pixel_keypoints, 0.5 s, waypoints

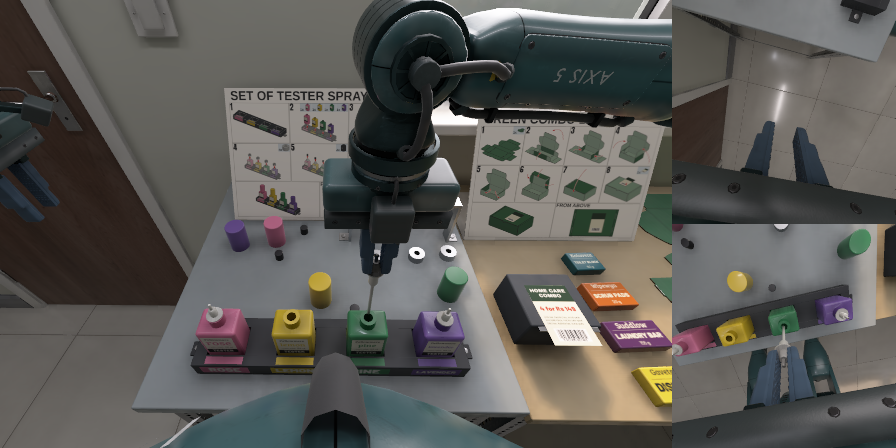R 46 42 332, 1 72 70, 100 0 -1, 10. L -430 -26 424, 1 71 70, 0 70 -71, 23. Base. Head 0 45. Camera 506, 0 -71 -70

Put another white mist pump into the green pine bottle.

R546493629526596600546596600 L136355500193487500214458500 B500500500
